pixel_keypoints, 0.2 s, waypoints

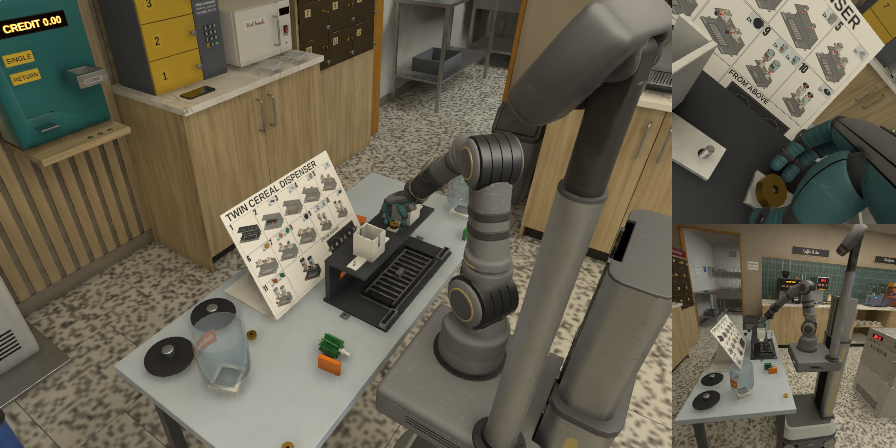R 156 -2 1273, 1 82 57, -68 -42 60, 34, tips 13 15 104, 20 62 105, 5 62 105. Base. Camera 887, -1 -82 -57

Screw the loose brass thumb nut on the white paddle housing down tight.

R559440500567502504546493497t500500500i500500500m500500500 B500500500
